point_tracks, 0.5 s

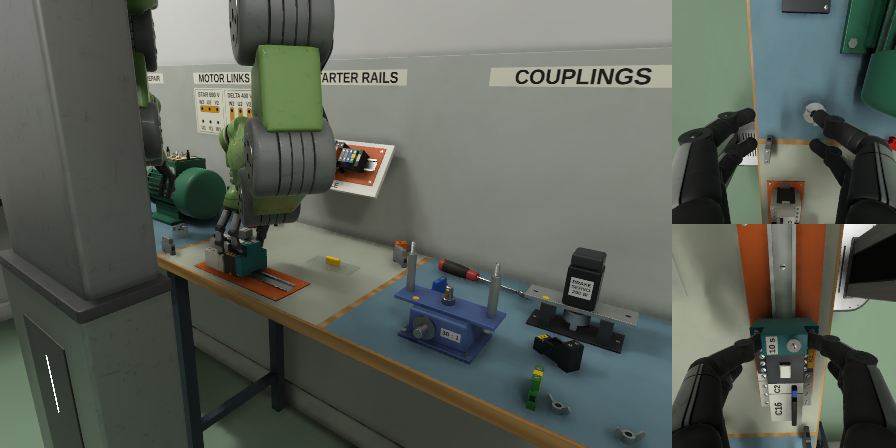R -217 47 1030, -2 95 30, -62 22 -75, 38, tips 19 -26 146, 18 28 147, -18 59 148, -18 -58 148. L -530 -84 1232, -2 95 30, 62 -22 75, 61, tips 19 38 147, 18 -39 147, -18 -39 147, -18 38 147. Base. Camera 439, 1 -95 -30
0: (242.9, 194.0, 0.994)
1: (254.3, 239.4, 1.052)
2: (235.7, 245.6, 1.009)
3: (0.019, -0.026, 0.146)
4: (0.018, 0.028, 0.147)
5: (-0.018, 0.059, 0.148)
6: (-0.018, -0.058, 0.148)
10: (146.6, 152.2, 1.196)
11: (164.2, 191.6, 1.262)
12: (137.9, 196.4, 1.201)
13: (0.019, 0.038, 0.147)
14: (0.018, -0.039, 0.147)
15: (-0.018, -0.039, 0.147)
16: (-0.018, 0.038, 0.147)
base: (0.000, 0.000, 0.000)

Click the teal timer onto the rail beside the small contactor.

0: (243.1, 200.2, 0.998)
1: (252.3, 245.8, 1.050)
2: (238.4, 250.6, 1.018)
3: (0.019, 0.013, 0.126)
4: (0.018, -0.025, 0.116)
6: (-0.018, -0.059, 0.148)
10: (146.6, 152.2, 1.195)
11: (164.3, 191.6, 1.262)
12: (137.7, 196.4, 1.201)
